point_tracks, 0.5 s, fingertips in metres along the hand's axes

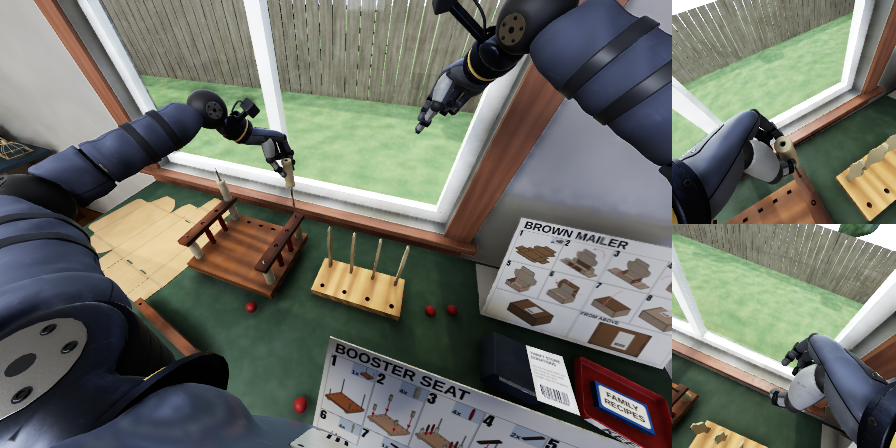R 180 -218 480, -35 54 76, 31 -70 64, 25, tips 15 19 124, 15 74 125, 6 43 74, -10 40 66, -22 39 60. L -134 -151 627, 34 77 54, -48 64 -60, 11, tips 15 -28 124, 15 -64 125, 7 -45 63, -10 -42 56, -22 -42 51. Base. Head 24 46. Camera 682, 0 -70 -71
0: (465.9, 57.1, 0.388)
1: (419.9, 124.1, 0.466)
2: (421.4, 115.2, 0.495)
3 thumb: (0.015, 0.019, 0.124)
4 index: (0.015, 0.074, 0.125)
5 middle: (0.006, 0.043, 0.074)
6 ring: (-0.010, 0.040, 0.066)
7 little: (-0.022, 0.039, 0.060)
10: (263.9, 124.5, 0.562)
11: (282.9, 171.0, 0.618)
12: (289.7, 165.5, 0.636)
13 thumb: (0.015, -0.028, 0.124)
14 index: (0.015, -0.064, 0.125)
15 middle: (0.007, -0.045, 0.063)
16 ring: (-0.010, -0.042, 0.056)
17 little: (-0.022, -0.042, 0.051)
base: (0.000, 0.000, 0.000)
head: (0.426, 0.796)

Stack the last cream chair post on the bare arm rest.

0: (465.8, 57.1, 0.388)
1: (419.9, 124.1, 0.466)
2: (421.3, 115.2, 0.495)
4 index: (0.015, 0.075, 0.125)
5 middle: (0.006, 0.044, 0.073)
7 little: (-0.021, 0.039, 0.059)
10: (264.4, 127.4, 0.567)
11: (284.4, 172.3, 0.626)
12: (288.7, 168.7, 0.638)
13 thumb: (0.017, -0.048, 0.118)
14 index: (0.019, -0.045, 0.119)
17 little: (-0.021, -0.041, 0.051)
